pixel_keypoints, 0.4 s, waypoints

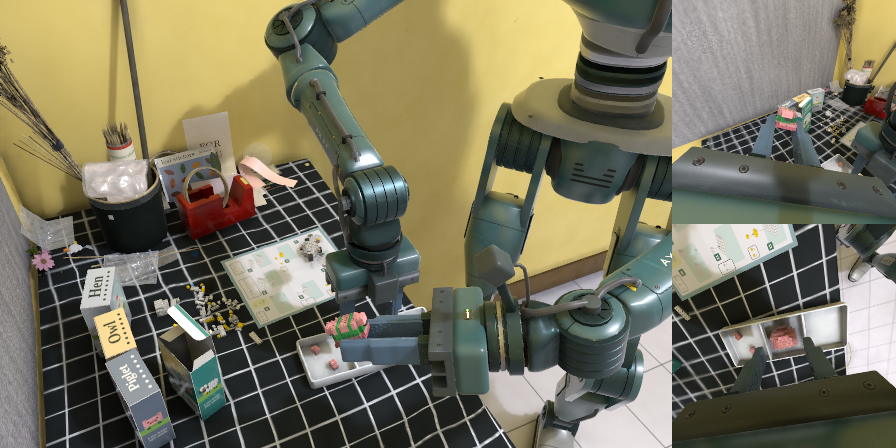R 47 131 788, 1 79 62, 94 -22 27, 52. L 20 112 558, -97 8 24, 19 -39 90, 24. Camera 665, 0 -77 -64

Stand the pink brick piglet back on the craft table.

R499410338488568327545551304 L647666500521663481518680519
